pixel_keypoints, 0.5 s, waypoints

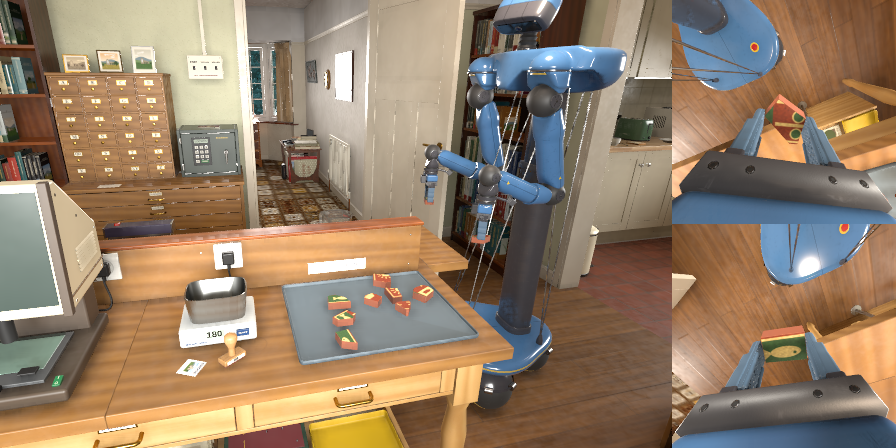R 456 -128 1983, 0 94 34, -2 34 -94, 57. L 549 37 1522, -1 94 33, -37 31 -87, 53. Base. Camera 642, 0 -94 -34

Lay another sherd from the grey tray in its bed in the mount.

R593424500590458496593462503 L648468500643517503644509497 B513366531
